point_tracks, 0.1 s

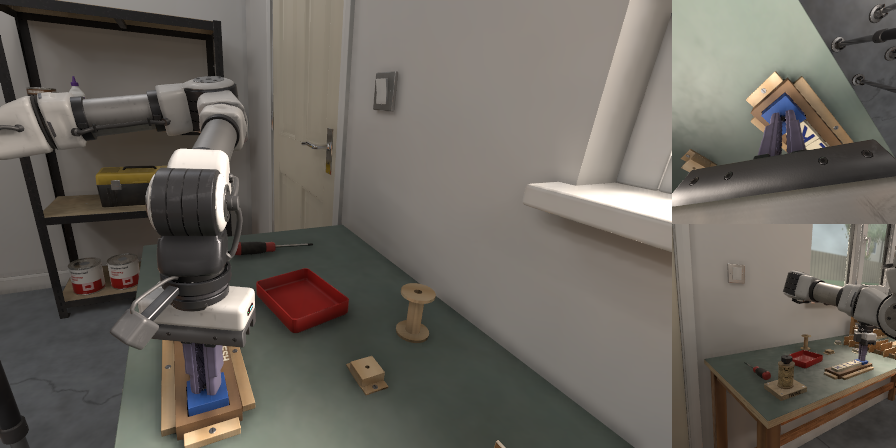R -156 188 418, -6 94 34, -100 -8 4, 8. Base. Camera 1170, 5 -94 -34
0: (197.7, 292.8, 0.377)
1: (216.4, 380.8, 0.417)
2: (193.7, 378.6, 0.418)
base: (0.000, 0.000, 0.000)

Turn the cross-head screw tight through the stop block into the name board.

0: (197.1, 292.9, 0.377)
1: (210.5, 383.5, 0.413)
2: (199.6, 375.9, 0.423)
